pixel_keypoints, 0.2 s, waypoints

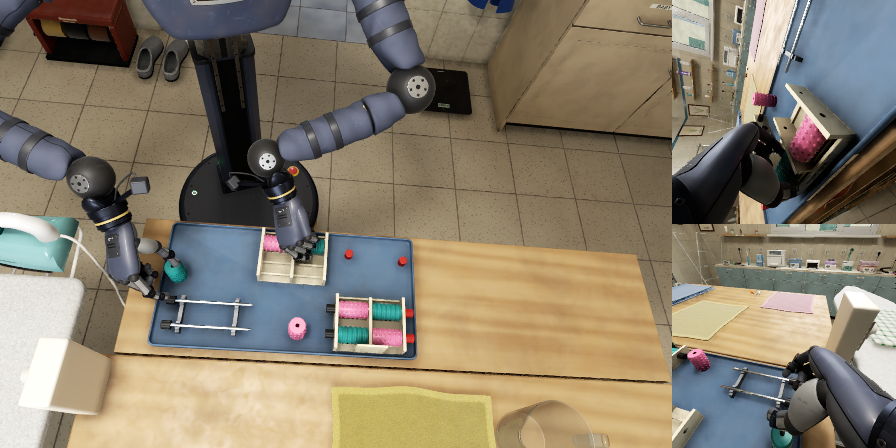R -313 102 842, 48 45 75, -12 88 -46, 32, tips 15 14 124, 15 79 125, 6 44 74, -10 40 66, -21 39 60. L -59 47 978, 48 39 79, 6 -91 41, 22, tips 15 -21 124, 15 -70 126, 7 -45 63, -10 -43 56, -22 -42 51. Camera 937, 10 -44 -89

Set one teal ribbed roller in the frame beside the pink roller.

R272522532337542513326584511t500500500i500500500m500500500l501500500 L440493480473511484471543480t500503500i500496500m500500500r500500500l500500500
